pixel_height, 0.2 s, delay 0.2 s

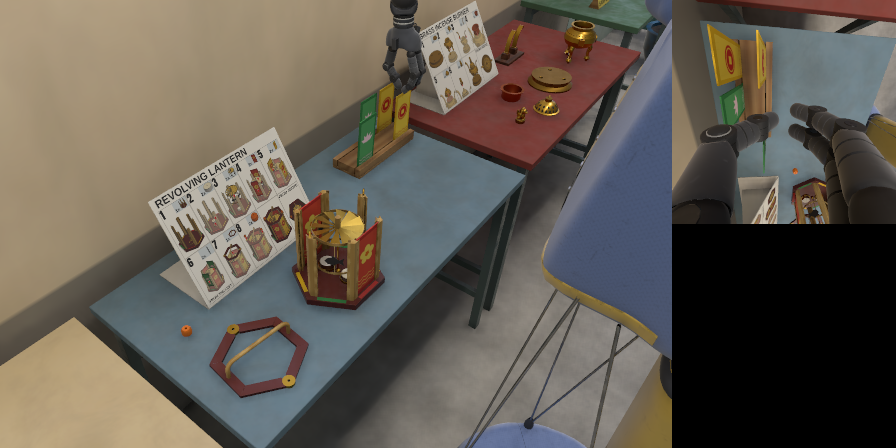R 202 812 1602, 6 100 -6, 77 -8 -64, 13, tips 0 -18 177, 15 17 178, -15 17 178. Base. Camera 1078, 0 65 76, 100 0 0

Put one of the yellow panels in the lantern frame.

R404076252501500500501t500500500i500500500m500500500 B500500500
